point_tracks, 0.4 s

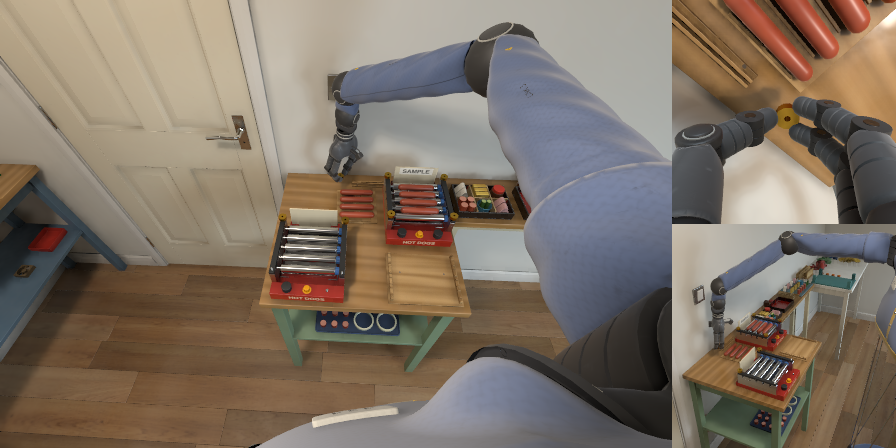R 20 -195 1174, -6 56 82, -77 50 -40, 13, tips 0 -18 176, 15 18 177, -15 16 177. Base. Head -19 51. Camera 870, 0 -63 -78
0: (342.6, 148.2, 1.075)
1: (343.3, 170.3, 1.180)
2: (336.8, 174.0, 1.167)
3: (0.000, -0.018, 0.176)
4: (0.015, 0.018, 0.177)
5: (-0.015, 0.016, 0.177)
base: (0.000, 0.000, 0.000)
head: (-0.333, 0.887)

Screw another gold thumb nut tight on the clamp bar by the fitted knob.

0: (333.4, 148.8, 0.988)
1: (331.0, 174.1, 1.089)
2: (329.7, 177.9, 1.076)
3: (0.000, -0.008, 0.172)
4: (0.015, 0.010, 0.174)
5: (-0.015, 0.009, 0.175)
